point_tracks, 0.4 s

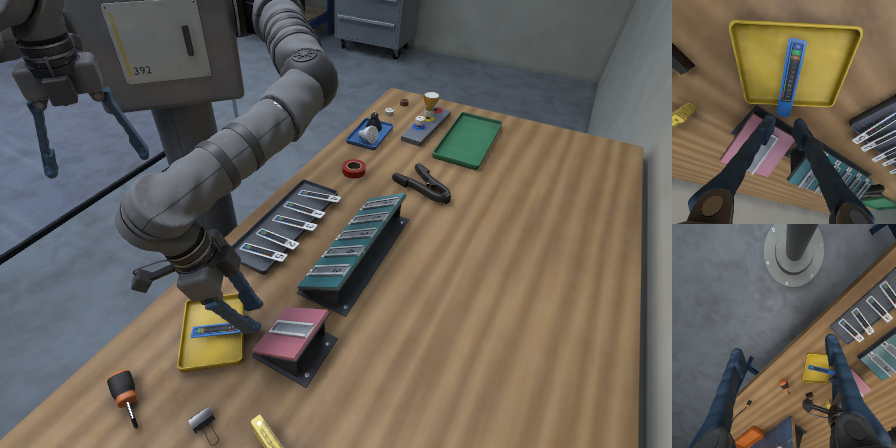R -393 -107 673, 0 74 67, 92 -26 29, 124. L -144 151 683, 33 67 67, -5 -69 72, 28. Camera 623, 1 -74 -67
0: (65.3, 88.4, 0.592)
1: (48.5, 167.6, 0.652)
2: (143.4, 149.2, 0.694)
10: (210.9, 271.1, 0.603)
11: (250.7, 301.2, 0.700)
12: (247.7, 325.6, 0.665)

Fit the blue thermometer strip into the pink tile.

10: (213.7, 276.8, 0.610)
11: (252.7, 305.8, 0.707)
12: (249.8, 330.2, 0.673)
